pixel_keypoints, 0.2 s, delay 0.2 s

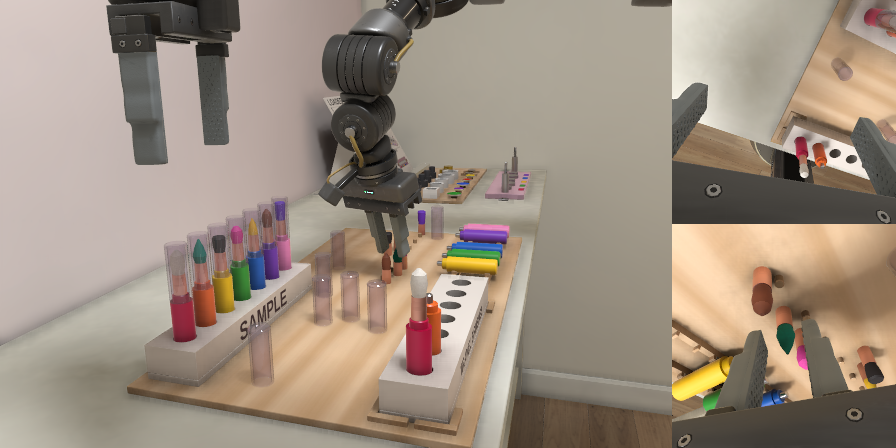R 87 34 925, 24 86 45, -76 -13 64, 28. L -116 -67 464, 4 97 24, 18 -24 95, 110. Base. Camera 315, -4 -97 -24

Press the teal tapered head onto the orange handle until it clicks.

R542458514571562514546554513 L336133500 B500500500
